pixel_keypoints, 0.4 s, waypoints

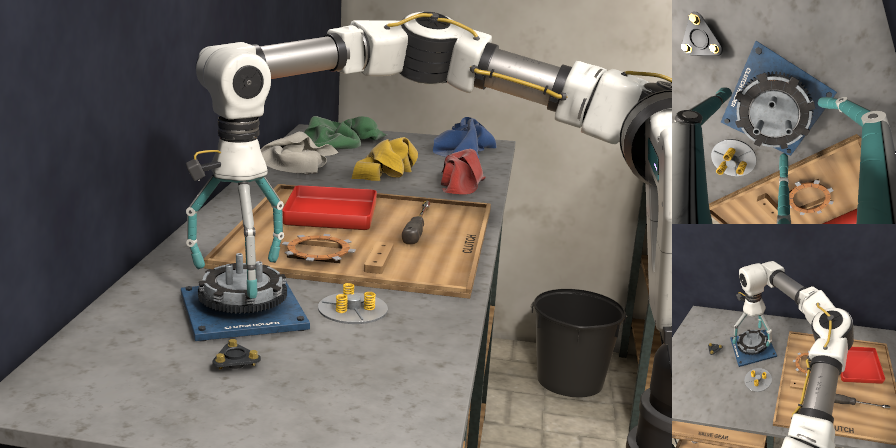R -146 65 1410, -2 94 34, -27 -33 90, 136, tips 0 -94 199, 56 33 200, -56 32 200. Base. Camera 609, 2 -94 -34

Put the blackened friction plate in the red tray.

R404460502414600504396545501t500501500i500500500m500500500
